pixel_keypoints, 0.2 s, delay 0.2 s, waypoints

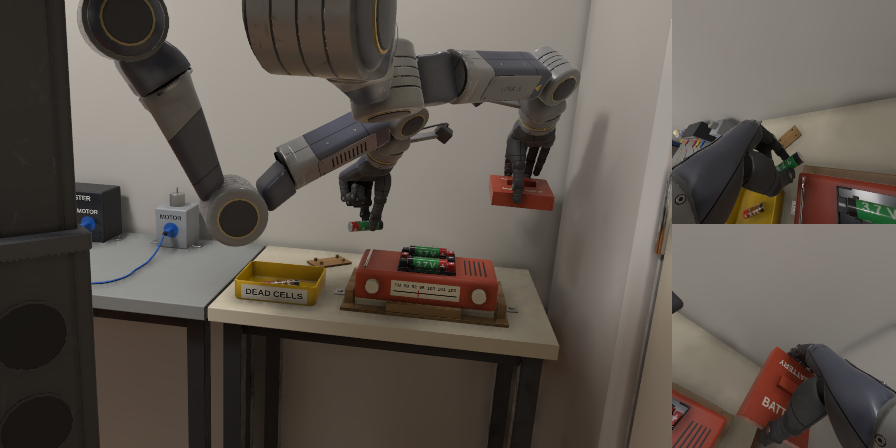R 316 -65 1111, -3 94 34, 17 -33 93, 96, tips 15 -13 123, 21 111 121, 4 111 124, -13 110 121, -28 103 103. L 60 -5 1135, -4 97 25, 40 25 -88, 3, tips 15 -34 124, 16 -60 125, 7 -44 66, -9 -41 58, -21 -40 52. Base. Camera 395, 5 -97 -25

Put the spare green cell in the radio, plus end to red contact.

R685344500679457502673433498t496543500i500476505m502479502r501481504l500501499 L567394439562500442562496440t504473488i505524489m500500498r499499499l500500499 B500500500
